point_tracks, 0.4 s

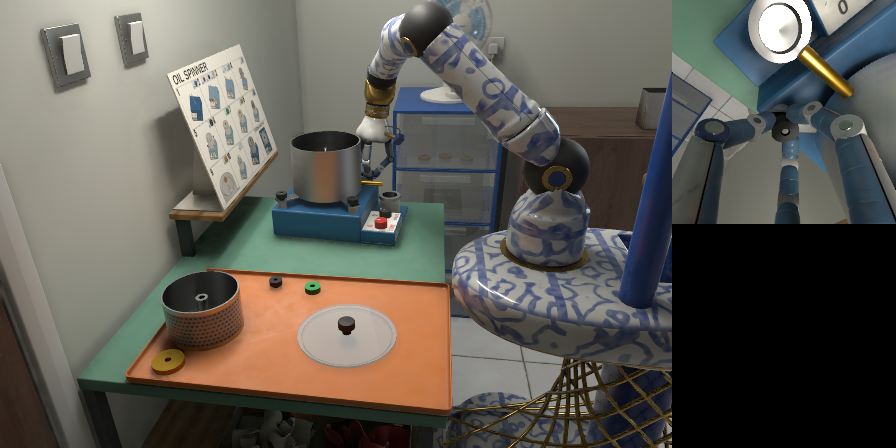R 86 -135 1369, -10 90 43, -99 -3 -15, 19, tips 0 -17 145, 19 1 145, -10 14 146. Base. Camera 594, -4 -90 -44
0: (374.0, 126.1, 1.318)
1: (375.4, 171.6, 1.372)
2: (360.7, 170.9, 1.366)
3: (0.000, -0.017, 0.145)
4: (0.019, 0.001, 0.145)
5: (-0.010, 0.014, 0.146)
base: (0.000, 0.000, 0.000)

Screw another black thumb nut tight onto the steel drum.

0: (374.1, 125.5, 1.317)
1: (376.3, 171.1, 1.372)
2: (359.8, 170.7, 1.362)
3: (0.000, -0.021, 0.145)
4: (0.021, 0.002, 0.145)
5: (-0.012, 0.016, 0.145)
